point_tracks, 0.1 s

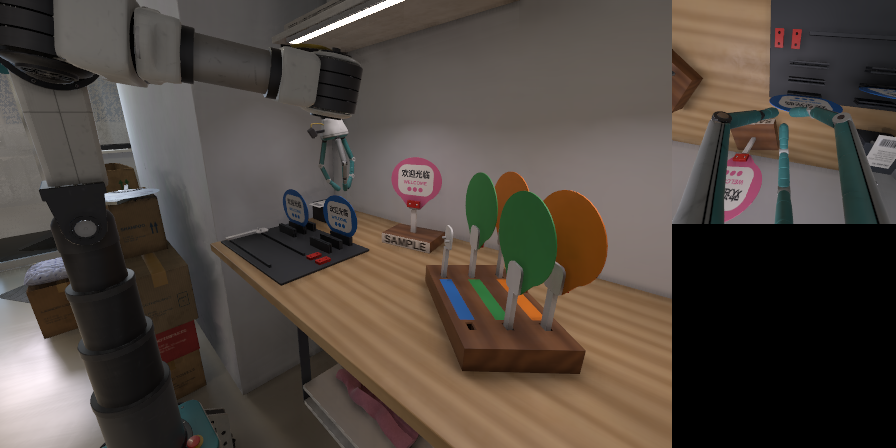R 23 -114 947, 18 95 26, -24 -21 95, 20, tips 0 -16 199, 14 8 199, -14 8 199. Base. Camera 1209, -4 -95 -31
0: (335.2, 145.8, 0.916)
1: (344.1, 186.2, 0.928)
2: (340.7, 184.9, 0.966)
3: (0.000, -0.016, 0.199)
4: (0.014, 0.008, 0.199)
5: (-0.014, 0.008, 0.199)
base: (0.000, 0.000, 0.000)

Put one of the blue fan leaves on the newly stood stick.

0: (334.5, 144.7, 0.938)
1: (338.3, 184.9, 0.958)
2: (335.9, 182.5, 0.995)
3: (0.000, -0.016, 0.200)
4: (0.014, 0.008, 0.200)
5: (-0.015, 0.008, 0.199)
